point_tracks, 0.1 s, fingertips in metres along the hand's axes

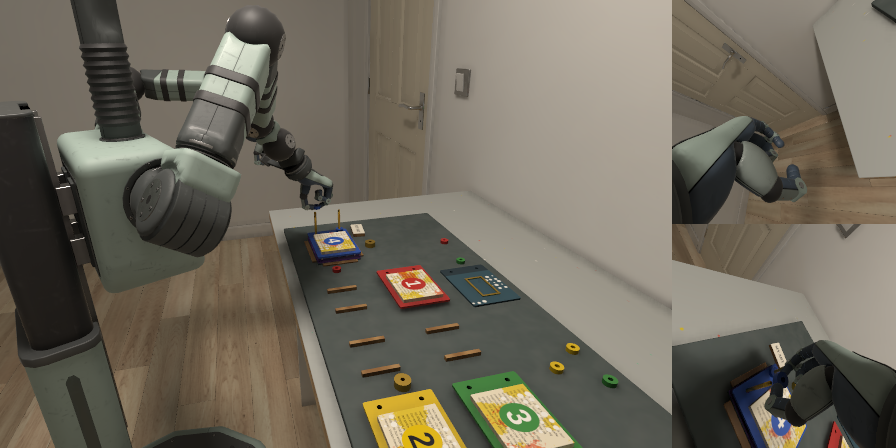R -45 -35 1039, 2 92 39, 84 -23 50, 7, tips 15 25 90, 15 51 91, 5 38 52, -9 36 47. L -206 -180 1295, 2 92 39, -69 29 -66, 17, tips 14 -19 90, 14 -60 91, 6 -36 63, -8 -34 56. Base. Camera 469, -2 -92 -39
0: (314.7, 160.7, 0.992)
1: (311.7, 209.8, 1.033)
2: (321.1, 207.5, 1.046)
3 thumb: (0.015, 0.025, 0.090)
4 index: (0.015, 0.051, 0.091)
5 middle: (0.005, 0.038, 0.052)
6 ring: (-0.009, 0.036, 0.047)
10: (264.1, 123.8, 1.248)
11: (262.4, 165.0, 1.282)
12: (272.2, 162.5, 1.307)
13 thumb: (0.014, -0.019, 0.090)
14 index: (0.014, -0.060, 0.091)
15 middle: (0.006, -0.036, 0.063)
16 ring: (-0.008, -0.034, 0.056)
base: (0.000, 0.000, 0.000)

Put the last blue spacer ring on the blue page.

0: (313.3, 161.9, 0.993)
1: (311.5, 210.6, 1.035)
2: (318.6, 208.8, 1.045)
3 thumb: (0.015, 0.031, 0.088)
4 index: (0.016, 0.045, 0.089)
6 ring: (-0.008, 0.036, 0.047)
13 thumb: (0.014, -0.018, 0.090)
